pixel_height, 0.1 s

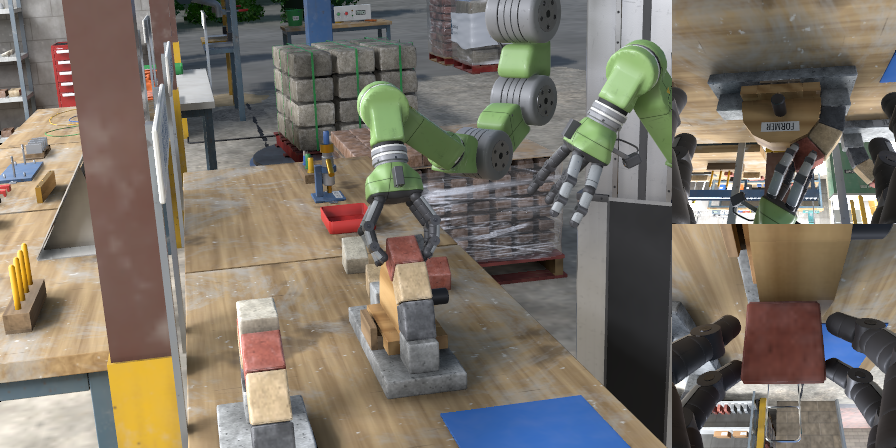R 82 460 1436, 7 89 -45, 99 1 17, 57, tips 18 -37 146, 18 37 147, -18 37 147, -18 -37 147. L 338 403 1491, -53 85 -2, 4 0 -100, 126, tips 19 74 147, 18 -74 147, -18 -75 147, -18 74 147. Base. Camera 652, -2 27 96, 100 6 0

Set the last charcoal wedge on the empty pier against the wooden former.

R402250196500500500501t500499500i500501500m500501500r500499500 L553202249t500501500i500500500m500500500r500500500 B500500500
